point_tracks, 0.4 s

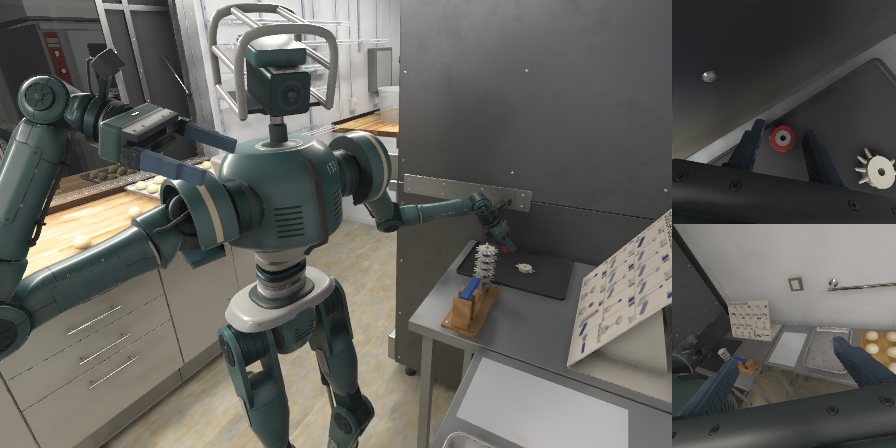R -165 -88 519, 95 32 8, -9 49 -87, 110. L 596 74 1349, 62 66 41, 19 39 -90, 45. Base. Camera 677, -5 -91 -41
0: (123.0, 126.9, 0.510)
1: (227.8, 142.2, 0.576)
2: (192.0, 175.7, 0.463)
10: (490.9, 221.2, 1.299)
11: (512.3, 248.4, 1.319)
12: (501.3, 240.3, 1.378)
base: (0.000, 0.000, 0.000)

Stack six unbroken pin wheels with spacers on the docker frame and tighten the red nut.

0: (122.9, 127.1, 0.510)
1: (227.7, 142.3, 0.576)
2: (191.9, 175.9, 0.463)
10: (490.8, 221.2, 1.299)
11: (508.9, 246.0, 1.336)
12: (504.4, 242.6, 1.360)
